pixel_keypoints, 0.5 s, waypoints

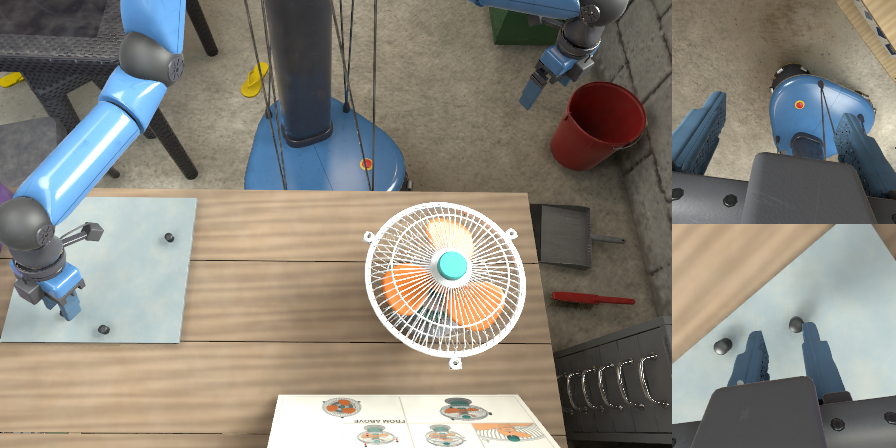R -476 142 861, -18 64 75, -88 -45 17, 32. L 426 -273 1005, -2 38 92, -82 52 -23, 94. Base. Camera 918, 2 -38 -92

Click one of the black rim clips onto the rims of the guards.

R201563504232631503209610503 L734236500 B500500500
